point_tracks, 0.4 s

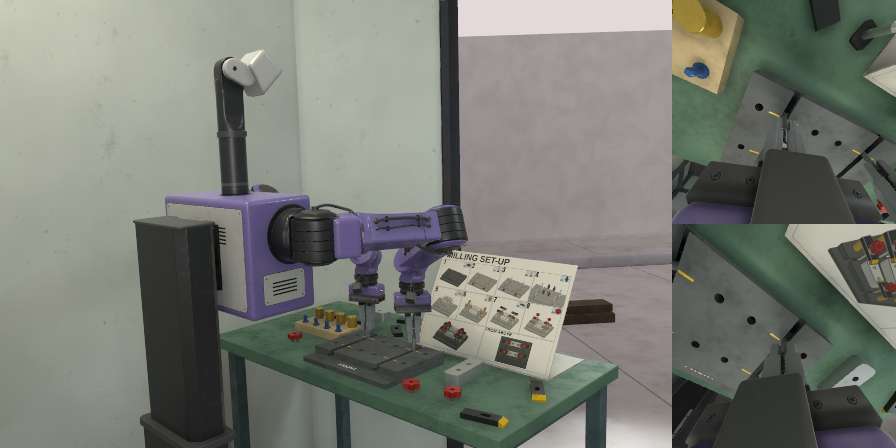R 209 306 1715, 4 99 13, 100 -5 3, 9. L 93 294 1838, 4 99 13, 87 3 -50, 9. Base. Camera 613, -4 -99 -13
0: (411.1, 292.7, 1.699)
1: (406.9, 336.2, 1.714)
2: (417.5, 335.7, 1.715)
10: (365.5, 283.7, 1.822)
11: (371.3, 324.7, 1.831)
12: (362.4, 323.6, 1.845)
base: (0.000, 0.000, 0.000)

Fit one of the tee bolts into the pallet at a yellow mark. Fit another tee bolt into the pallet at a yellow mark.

0: (411.2, 292.3, 1.698)
1: (402.5, 335.9, 1.714)
2: (421.6, 335.0, 1.715)
10: (365.6, 283.2, 1.822)
11: (375.0, 324.6, 1.825)
12: (359.0, 322.6, 1.851)
